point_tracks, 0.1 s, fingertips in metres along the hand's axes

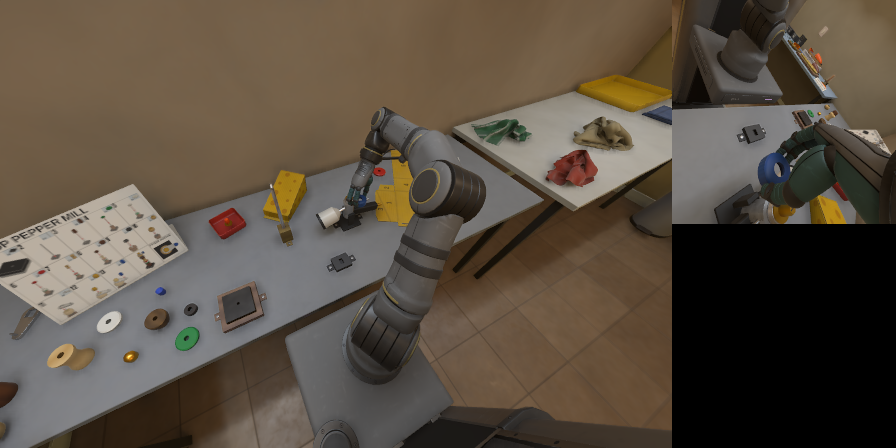R 70 -74 673, 0 62 79, -65 60 -47, 34, tips 13 14 104, 20 62 105, 5 61 105. Base. Head -26 52. Camera 638, 0 -62 -79
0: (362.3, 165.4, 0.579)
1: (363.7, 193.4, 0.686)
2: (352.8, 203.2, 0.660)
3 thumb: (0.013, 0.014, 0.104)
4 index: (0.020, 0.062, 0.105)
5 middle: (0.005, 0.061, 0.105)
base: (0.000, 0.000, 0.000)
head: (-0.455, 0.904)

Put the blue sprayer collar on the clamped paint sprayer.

0: (354.0, 153.0, 0.586)
1: (354.1, 183.4, 0.691)
2: (348.3, 191.2, 0.669)
3 thumb: (0.015, 0.034, 0.100)
4 index: (0.019, 0.052, 0.104)
5 middle: (0.005, 0.051, 0.102)
head: (-0.452, 0.904)
